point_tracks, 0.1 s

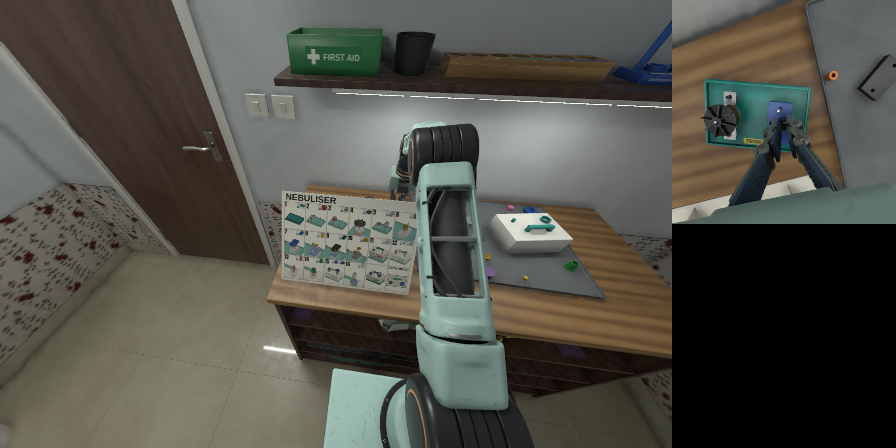R 237 -69 903, 2 59 81, 98 13 -12, 10. Base. Camera 683, 0 -69 -72
0: (400.3, 184.2, 0.806)
1: (390.1, 205.4, 0.905)
2: (397.7, 206.3, 0.901)
base: (0.000, 0.000, 0.000)

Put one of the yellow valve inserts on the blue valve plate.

0: (400.3, 184.2, 0.806)
1: (388.6, 205.2, 0.906)
2: (399.2, 206.5, 0.901)
